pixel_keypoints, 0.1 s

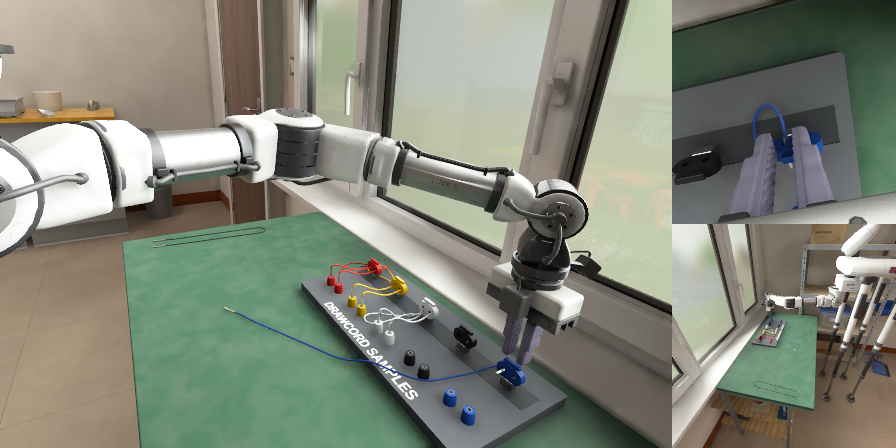R 269 188 572, -4 93 37, 47 34 -81, 15. Base. Camera 452, 3 -93 -37

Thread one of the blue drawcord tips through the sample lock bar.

R690578478662675480682696479 B500500500
